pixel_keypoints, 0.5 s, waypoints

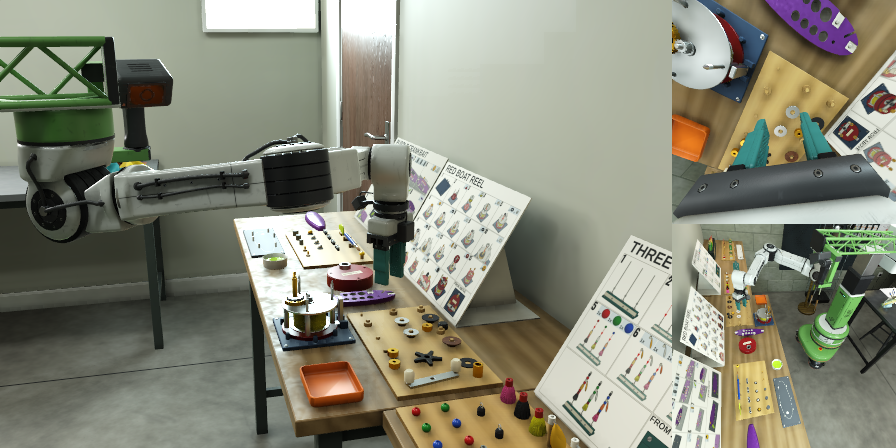R 107 101 1278, 0 96 27, 61 -22 76, 45. Base. Camera 564, -1 -96 -27

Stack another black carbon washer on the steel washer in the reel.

R595528520580616528605607512 B500500500
